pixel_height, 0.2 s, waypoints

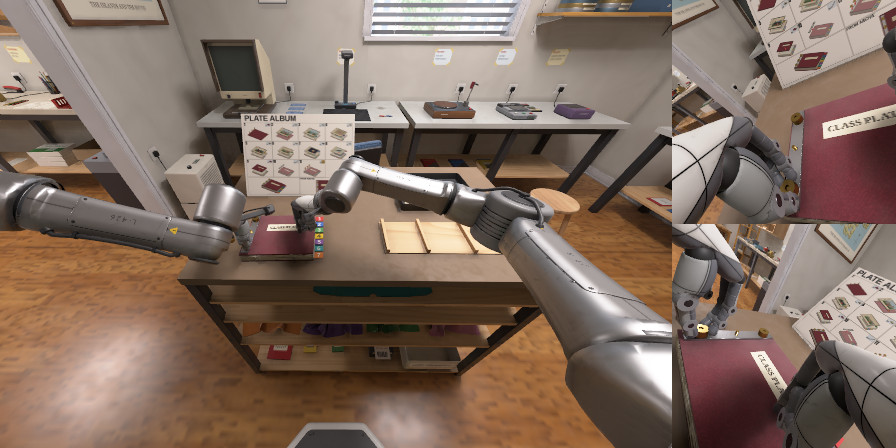R -107 473 497, -19 98 0, -63 -12 76, 0, tips 22 48 87, 18 54 135, 7 47 80, -11 44 72. L -257 465 436, 0 100 -1, 51 0 -86, 13, tips 16 -35 135, 26 -63 135, 7 -65 136, -11 -44 67. Base. Head 0 42. Camera 516, 0 67 74, 100 0 0

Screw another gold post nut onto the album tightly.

R300231035499500499500t500500501i498508501m499500499r500500500 L244242051501560499487t501487496i499504499m500508497r500500497 B500500500 E501500
